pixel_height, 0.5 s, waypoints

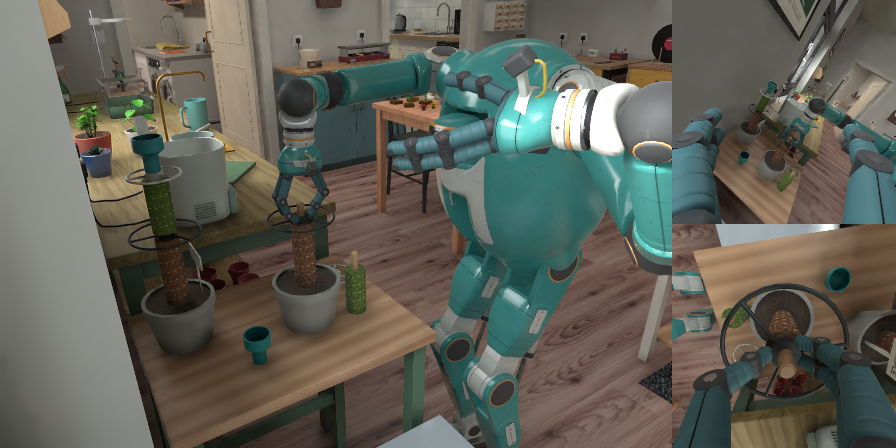R -87 400 955, -3 100 0, -90 -3 -43, 23, tips 0 -20 145, 12 19 146, -12 21 146. L 107 131 597, -79 7 61, 53 -44 73, 126, tips 0 75 145, 12 -74 147, -12 -74 147. Base. Camera 665, -2 41 91, 100 4 0

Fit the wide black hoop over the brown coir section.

R301213264500500500504t500497500i500502500m500502500 L429115533 B500500500
